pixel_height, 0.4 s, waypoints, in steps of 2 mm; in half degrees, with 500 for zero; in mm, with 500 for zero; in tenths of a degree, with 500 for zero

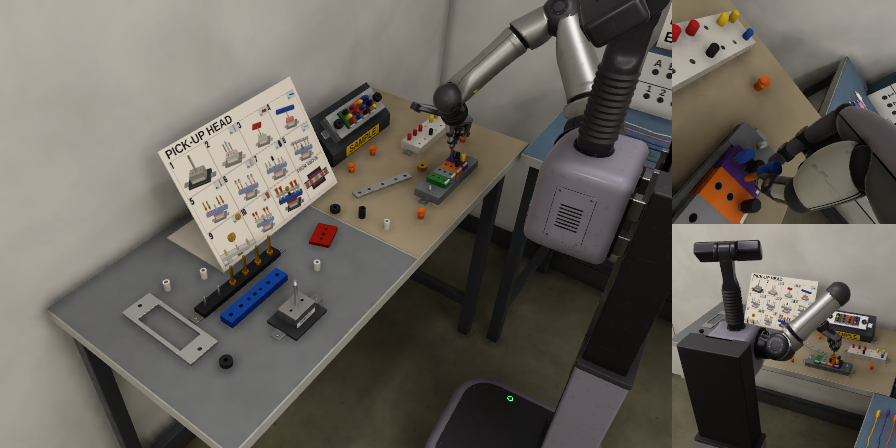R 307 880 1347, -1 100 0, 60 0 80, 1, tips 13 29 104, 13 49 105, 6 37 55, -8 35 49. Base. Camera 1833, 0 65 76, 100 0 0

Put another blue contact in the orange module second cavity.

R452152465499500500499t501507498i501494498m500500500r500500501 B500500500
